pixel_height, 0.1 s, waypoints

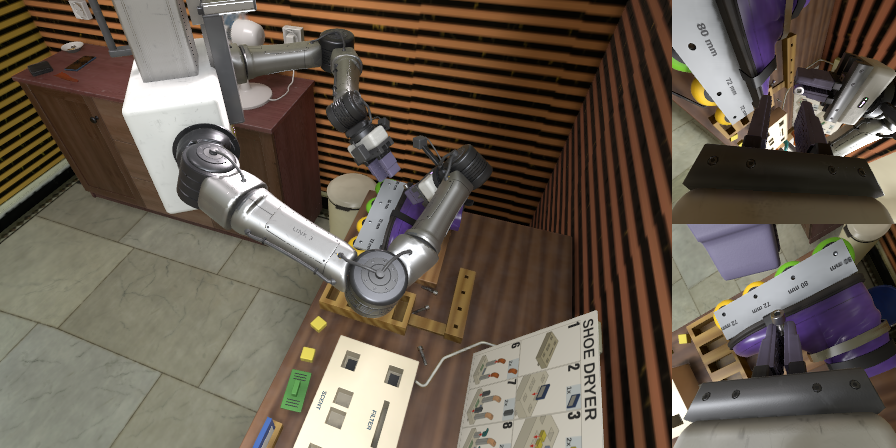R 170 673 745, -50 77 40, 64 1 77, 6. L 105 636 788, 56 71 -44, 55 -71 -44, 30. Base. Camera 878, -2 72 70, 100 3 0

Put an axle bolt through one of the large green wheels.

R406193201502498500494 L386171242500499500500 B500500500
